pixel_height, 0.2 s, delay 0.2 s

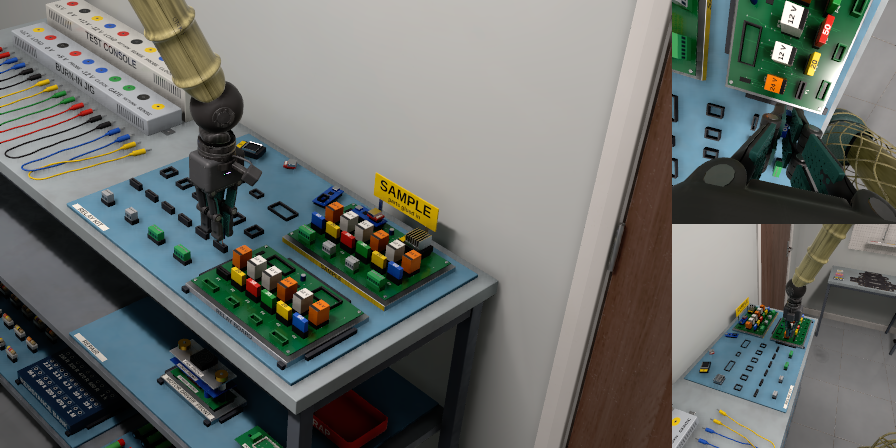R -146 1038 1520, 0 100 0, -72 0 -69, 8. Base. Camera 1147, 3 56 83, 100 -6 0

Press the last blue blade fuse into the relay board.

R221244092499500500492 B500500500
